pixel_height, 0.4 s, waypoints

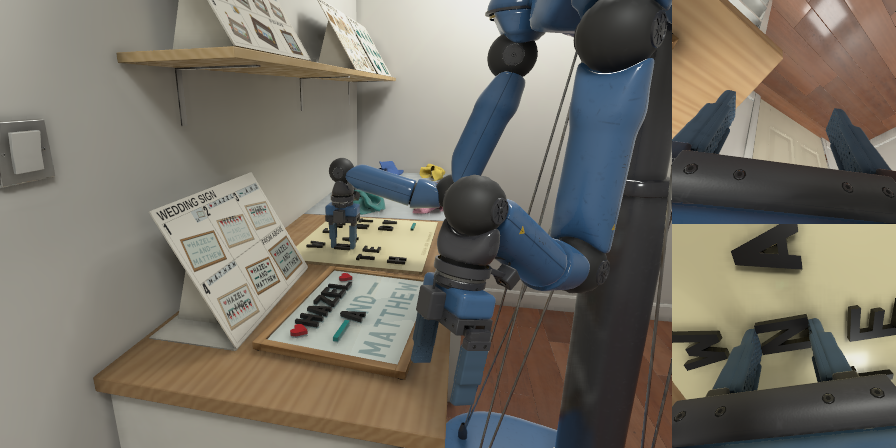R 14 439 1285, 0 100 0, 96 0 -29, 49. L 131 355 508, -17 98 -12, 30 -6 -95, 94. Base. Camera 463, -1 28 96, 100 2 0

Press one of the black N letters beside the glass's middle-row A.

R343238047500500500490 L440371108 B500500500
